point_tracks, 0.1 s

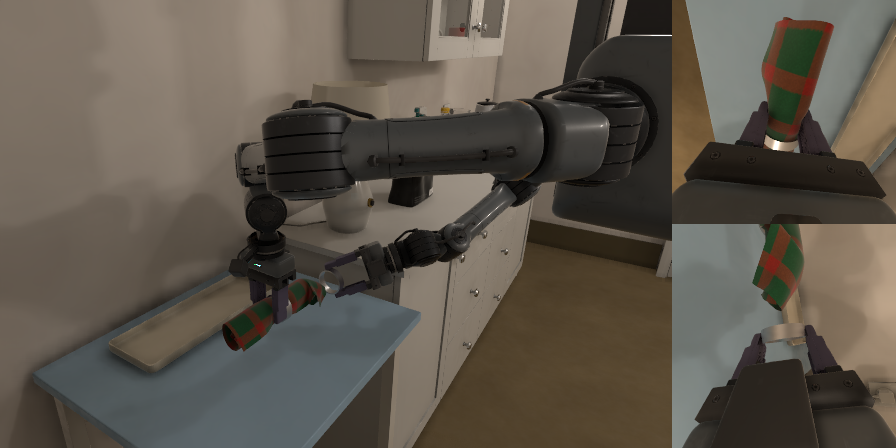R -2 124 1056, -94 33 3, -33 -94 -11, 58. L -126 165 889, -1 93 37, -82 -22 53, 42. Base. Camera 603, 1 -93 -37
0: (384.2, 260.4, 1.053)
1: (339.8, 293.8, 1.061)
2: (328.2, 262.1, 1.052)
10: (266.1, 252.7, 0.844)
11: (256.9, 304.6, 0.905)
12: (281.1, 315.0, 0.873)
base: (0.000, 0.000, 0.000)

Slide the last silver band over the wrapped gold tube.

0: (384.8, 262.3, 1.052)
1: (338.4, 292.9, 1.055)
2: (329.1, 262.1, 1.052)
10: (265.9, 248.7, 0.841)
11: (257.6, 301.4, 0.901)
12: (279.9, 310.9, 0.871)
